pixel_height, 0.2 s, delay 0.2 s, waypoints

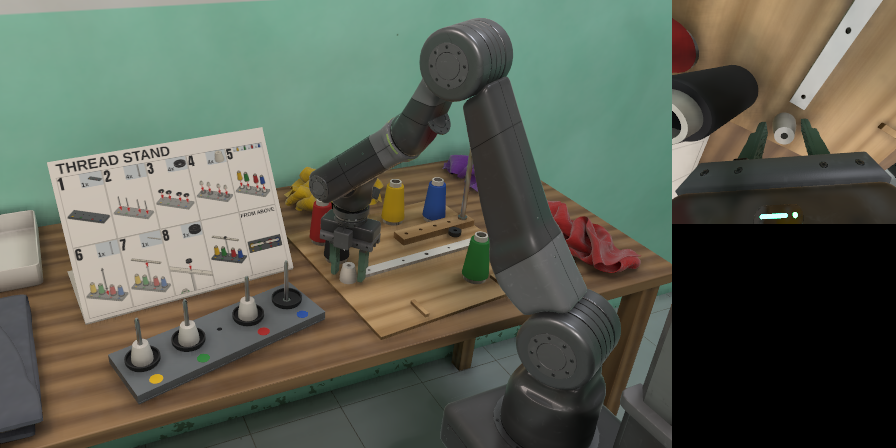R 49 749 1119, 0 100 0, 90 0 -43, 48. Base. Camera 777, 2 50 87, 100 -3 0

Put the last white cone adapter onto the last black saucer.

R347270029500500500484 B500500500
